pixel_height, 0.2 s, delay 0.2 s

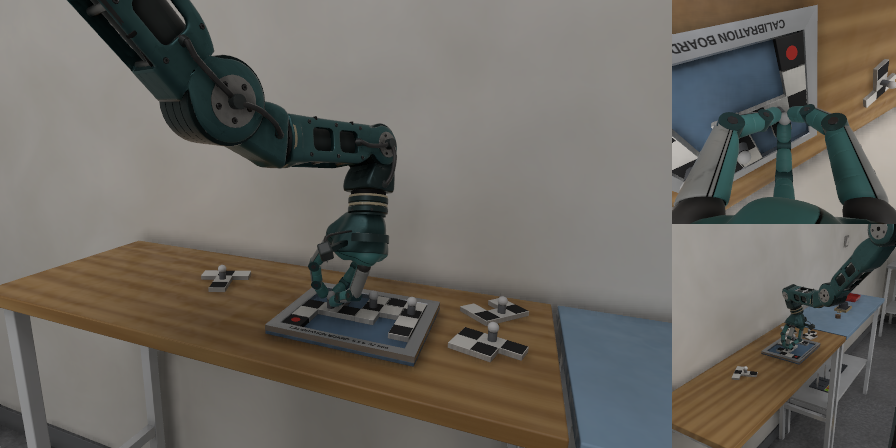R -1 286 685, -34 90 27, -36 -39 85, 9, tips 0 -12 151, 12 7 152, -11 6 152. Camera 328, 0 24 97, 100 -1 0

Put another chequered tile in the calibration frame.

R332293042500500500504t500497500i502502500m498502500
